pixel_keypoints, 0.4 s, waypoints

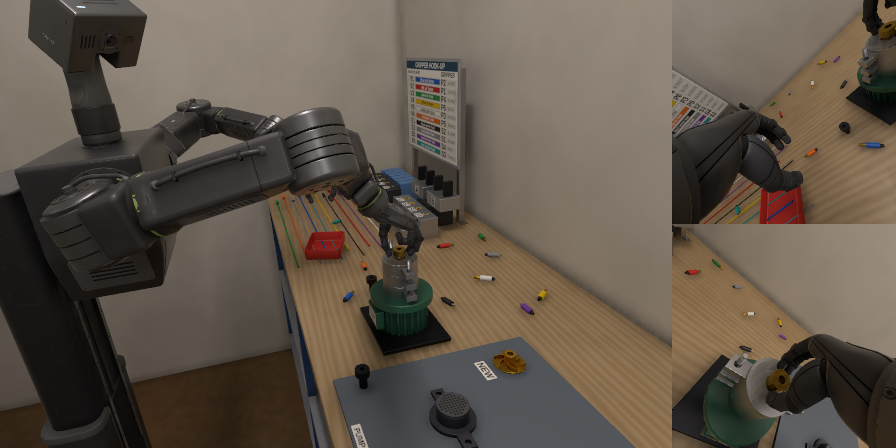R 133 56 943, 8 92 38, 99 -11 8, 31, tips 13 18 105, 19 61 105, 5 61 105, -8 34 55, -18 33 49. L -39 -68 1157, 9 92 37, -97 17 -17, 38, tips 12 -14 104, 20 -65 106, 6 -65 106, -9 -34 55, -18 -33 50. Base. Camera 604, -9 -92 -37

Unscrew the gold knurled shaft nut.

R559457502555537505569537496t501516496i500493499m500492498r500500498l500500499 L479392501471462500496457502t500500500i500499500r500500499l499500499 B500500500
